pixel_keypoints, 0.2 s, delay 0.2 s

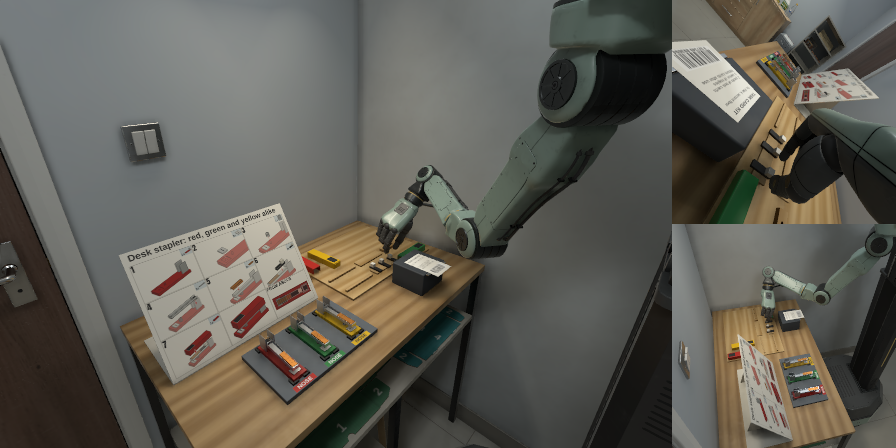R 188 79 1139, -17 82 54, -76 24 -61, 15, tips 20 31 149, 21 77 150, 8 53 89, -13 48 79. Base. Camera 1383, -2 -91 -41

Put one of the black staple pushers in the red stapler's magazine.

R563493504556534501551537507t500504500i500500500m500500500r500500500 B500500500
